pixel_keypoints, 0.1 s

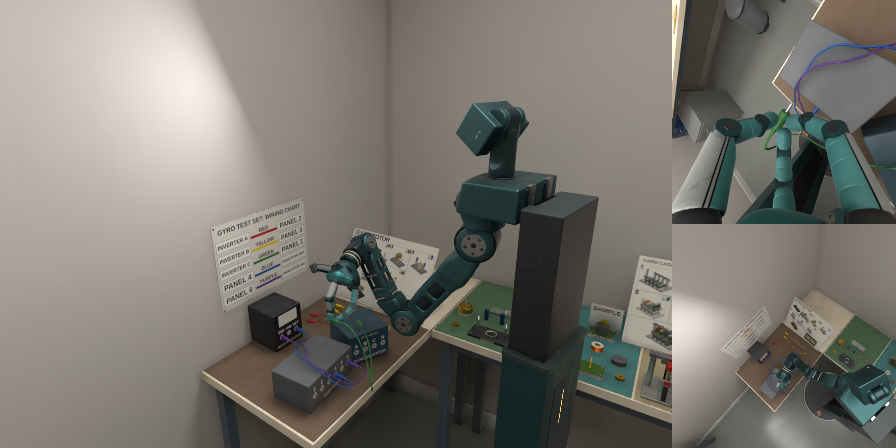R -4 262 1181, -24 95 -21, 49 30 82, 9, tips 0 -17 153, 10 6 150, -9 5 150. Base. Camera 867, -4 -95 -31

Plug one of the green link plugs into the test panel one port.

R500593497491654516495654509t500507497i499500499m502499499 B500500500
